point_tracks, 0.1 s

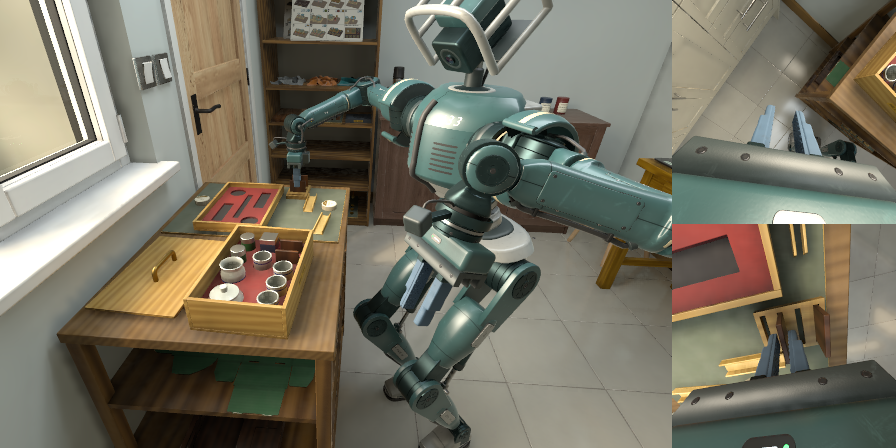R -139 -150 1337, -1 87 49, 7 -49 87, 14. L 111 116 508, -33 88 34, -37 -45 81, 26. Base. Camera 578, 1 -87 -49
0: (295.3, 149.2, 1.278)
1: (295.7, 183.3, 1.322)
2: (297.3, 179.7, 1.351)
10: (454.0, 230.8, 0.467)
11: (406.9, 296.9, 0.527)
12: (425.3, 318.4, 0.489)
base: (0.000, 0.000, 0.000)

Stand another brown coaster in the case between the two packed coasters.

0: (295.3, 148.9, 1.278)
1: (296.0, 182.3, 1.327)
2: (296.9, 180.1, 1.345)
